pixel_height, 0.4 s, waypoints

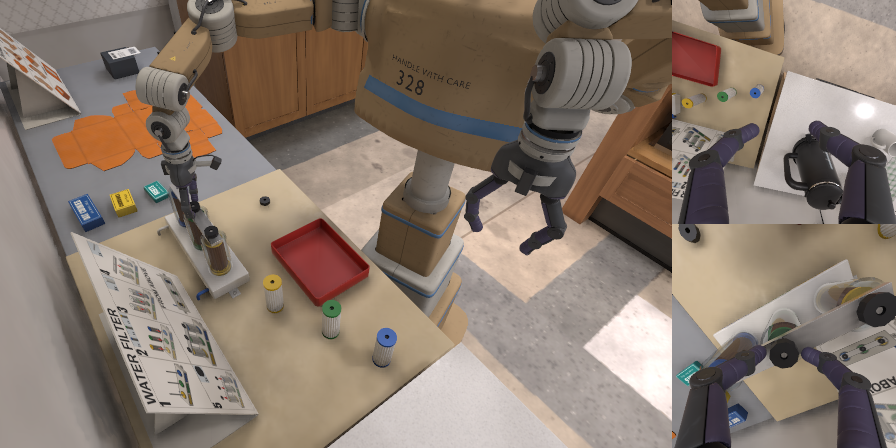R -319 714 732, 0 100 0, 11 0 -99, 37, tips 0 -27 146, 0 27 146. L 248 425 394, 0 100 0, 83 0 -56, 54, tips 0 35 146, 0 -35 147. Base. Camera 888, 3 72 69, 100 -4 0

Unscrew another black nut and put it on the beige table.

R192204173500593500491t500504500i500495500 L501233463500500500501t500500500i500500500 B500500500
